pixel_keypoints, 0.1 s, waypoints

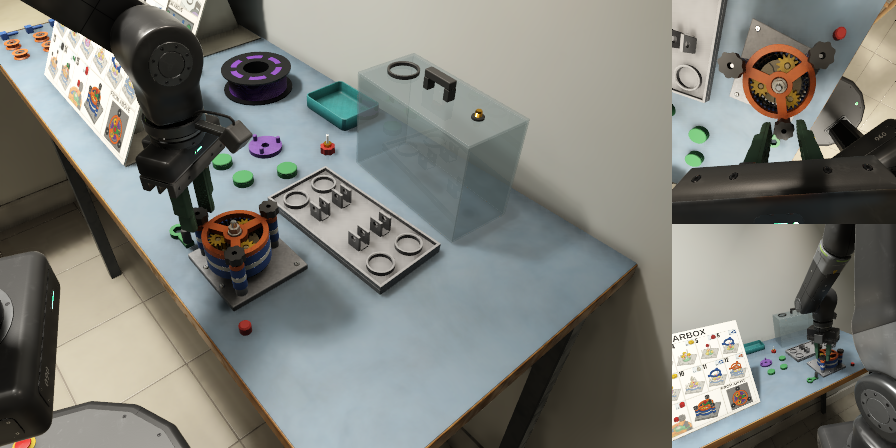R -183 -15 729, 1 74 68, -38 63 -68, 32. Base. Camera 567, -1 -73 -68

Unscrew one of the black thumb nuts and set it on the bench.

R343368501380473489342491514 B499500500
